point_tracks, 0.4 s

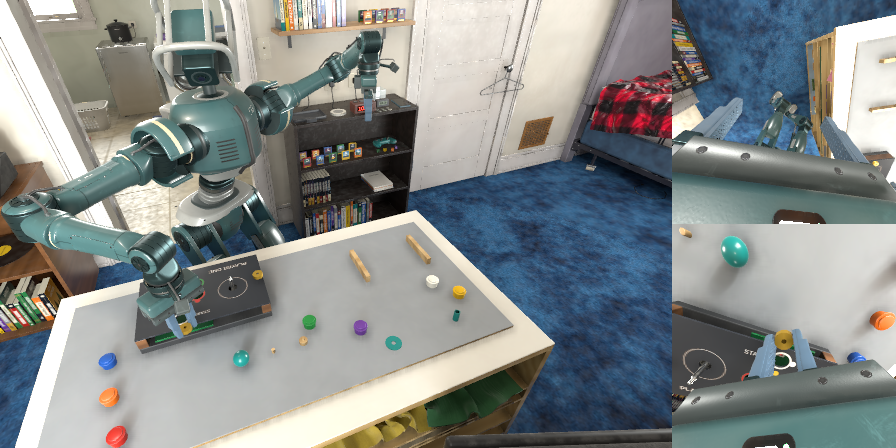R -325 220 774, 3 81 59, -59 49 -64, 25. L 105 -378 1207, 2 81 58, -3 58 -81, 110. Base. Camera 1573, -2 -81 -58
0: (166.9, 285.9, 0.704)
1: (192.7, 318.6, 0.789)
2: (174.7, 332.5, 0.760)
10: (367.5, 72.3, 1.137)
11: (367.2, 116.9, 1.154)
12: (365.7, 104.1, 1.259)
base: (0.000, 0.000, 0.000)

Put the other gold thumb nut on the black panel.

0: (146.0, 271.9, 0.720)
1: (166.0, 308.2, 0.799)
2: (162.9, 315.5, 0.782)
10: (367.4, 72.3, 1.137)
11: (367.1, 116.8, 1.154)
12: (365.6, 104.0, 1.260)
